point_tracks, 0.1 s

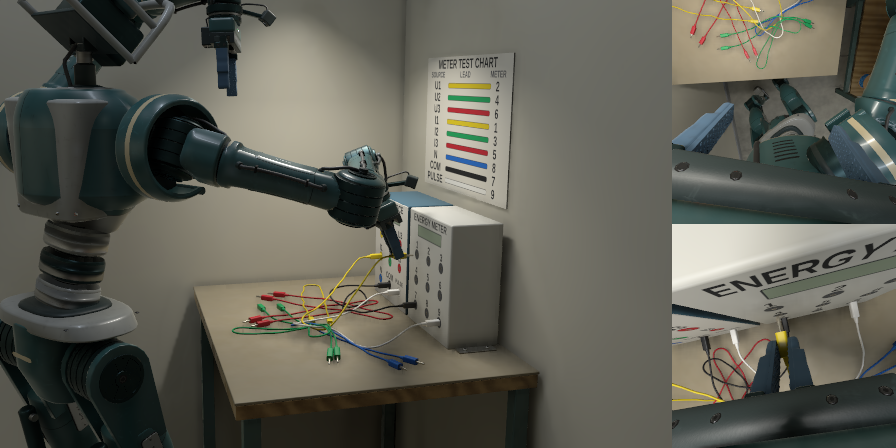R 128 59 1616, 37 89 28, 26 19 -95, 11. L -210 -267 1475, 4 100 5, 1 5 -100, 110. Base. Camera 520, 1 -98 -19
0: (375.4, 200.5, 1.582)
1: (393.0, 249.3, 1.630)
2: (397.9, 252.6, 1.601)
10: (224.1, 22.9, 1.469)
11: (222.3, 80.8, 1.410)
12: (231.2, 89.7, 1.539)
base: (0.000, 0.000, 0.000)

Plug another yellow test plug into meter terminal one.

0: (378.4, 199.7, 1.584)
1: (396.6, 249.0, 1.628)
2: (399.9, 251.1, 1.609)
